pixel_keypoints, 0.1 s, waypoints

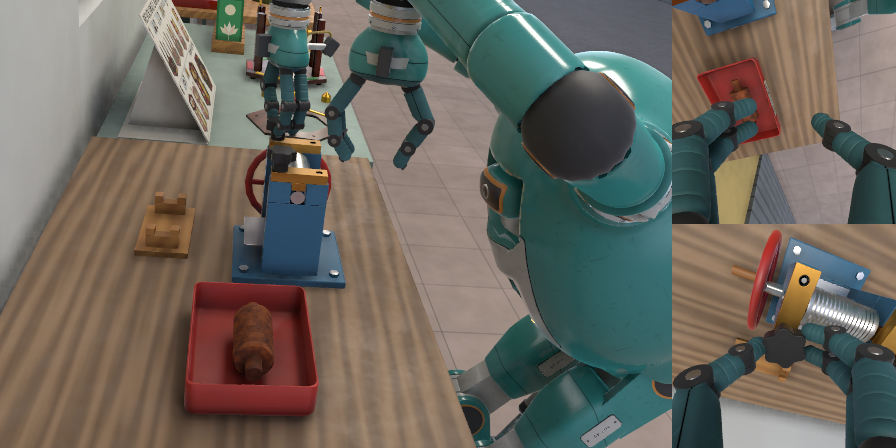R -87 -157 1174, -12 89 43, 46 44 -77, 30, tips 0 -23 144, 12 23 146, -12 24 146. L 45 -88 922, -13 89 43, 97 20 -13, 49, tips 0 34 145, 12 -32 147, -12 -32 146. Base. Camera 590, 12 -89 -44

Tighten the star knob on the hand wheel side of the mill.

R449229500445340497439349503t500525490i500479493m500479493 L551244499561398500510384499t500500500i500500499m500500500 B500500500
